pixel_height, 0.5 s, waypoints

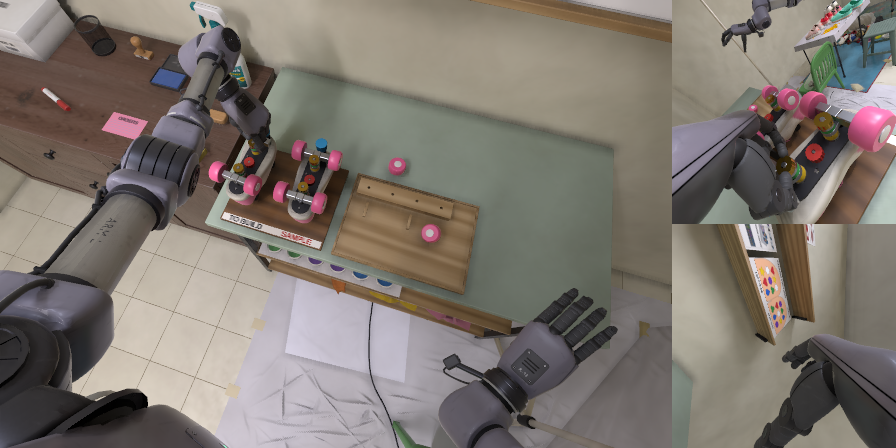R 368 570 44, 82 44 37, 18 -80 57, 96, tips 15 -12 123, 26 105 124, 5 106 125, -16 106 122, -40 102 103. L -206 711 494, 1 100 0, -78 1 63, 11, tips 15 -28 108, 22 -61 110, 5 -45 62, -12 -43 56, -28 -40 51. Base. Head 33 69. Camera 869, 0 93 36, 100 0 0

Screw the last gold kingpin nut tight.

R557323299t500500500m500500500r500500500 L255143158500500500509t500508501i501492500m500501502r500501501l500501501 B500500500 E499500
